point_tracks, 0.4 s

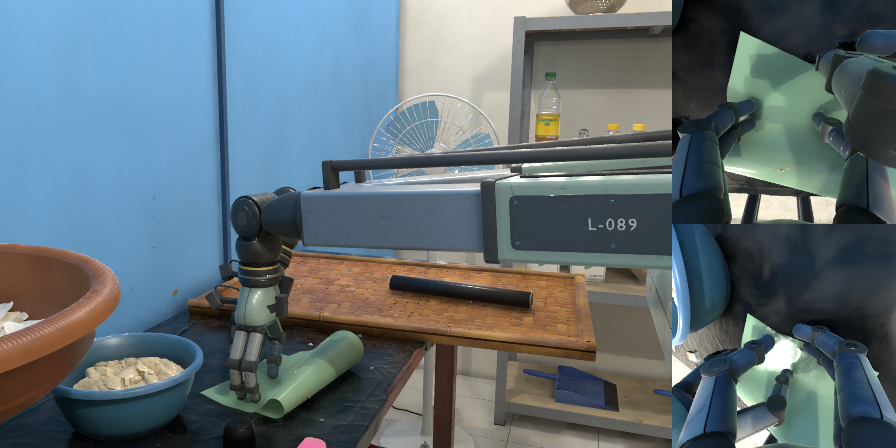R -150 199 1001, -29 91 -28, 20 34 92, 25, tips 0 -19 146, 12 18 146, -12 30 149. L -110 229 941, 0 98 17, 34 -16 93, 62, tips 0 40 146, 12 -38 147, -12 -40 146. Camera 415, 0 -98 -18
0: (264.2, 278.2, 1.035)
1: (234.5, 347.8, 0.981)
2: (244.2, 352.5, 1.022)
3: (0.000, -0.019, 0.146)
4: (0.012, 0.018, 0.146)
5: (-0.012, 0.030, 0.149)
10: (258.7, 299.9, 0.920)
11: (272.2, 368.2, 0.979)
12: (247.1, 389.9, 0.903)
13: (0.000, 0.040, 0.146)
14: (0.012, -0.038, 0.147)
15: (-0.012, -0.040, 0.146)

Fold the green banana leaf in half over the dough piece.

0: (258.5, 279.8, 1.036)
1: (238.5, 351.4, 0.978)
2: (242.3, 355.0, 1.016)
5: (-0.012, 0.019, 0.147)
10: (258.9, 302.9, 0.921)
11: (271.5, 371.9, 0.978)
12: (247.3, 392.5, 0.904)
13: (0.000, 0.038, 0.146)
14: (0.012, -0.039, 0.147)
15: (-0.012, -0.038, 0.146)
